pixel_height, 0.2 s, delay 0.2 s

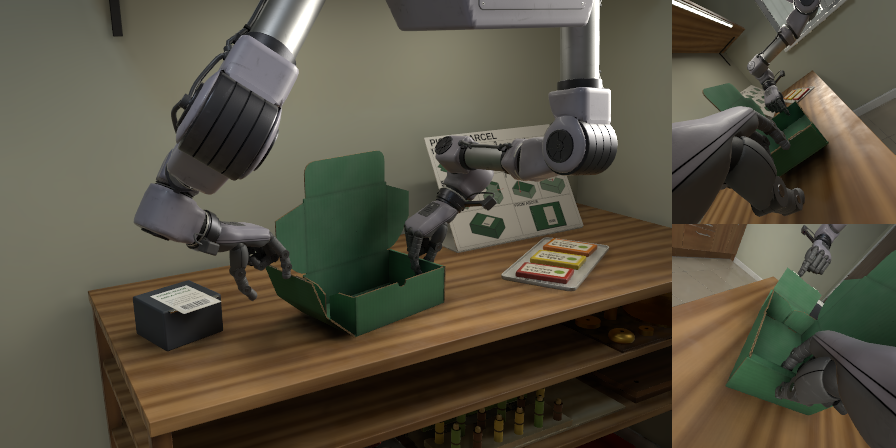R 171 469 1321, -8 100 -3, -89 -8 -44, 0, tips 14 49 124, 22 67 125, 5 45 63, -12 43 56, -28 40 51. L -127 399 1076, 26 94 22, -72 34 -60, 33, tips 15 -14 124, 24 -81 126, 5 -43 75, -11 -40 66, -27 -38 60. Base. Camera 525, -1 27 96, 100 3 0

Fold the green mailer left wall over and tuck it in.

R424269052500500500500t503513495i500496499m500499499r500500500l500500500 L277290104500500500493t500496500i500507500m500500500r500500500l500500500
